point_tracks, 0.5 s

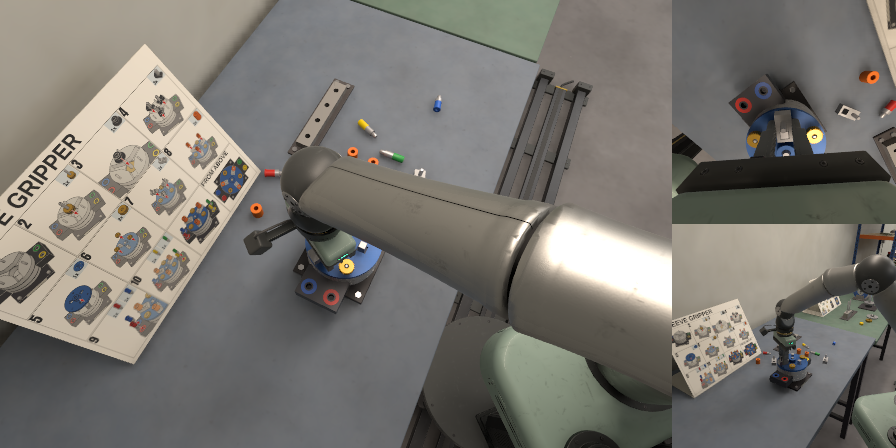R -23 42 616, -1 39 92, -56 -77 32, 21. Base. Camera 686, 1 -39 -92
0: (318.5, 219.2, 0.506)
1: (328.0, 258.6, 0.610)
2: (314.3, 238.8, 0.623)
base: (0.000, 0.000, 0.000)

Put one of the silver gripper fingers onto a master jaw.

0: (318.7, 220.2, 0.509)
1: (330.6, 263.0, 0.611)
2: (311.9, 236.0, 0.629)
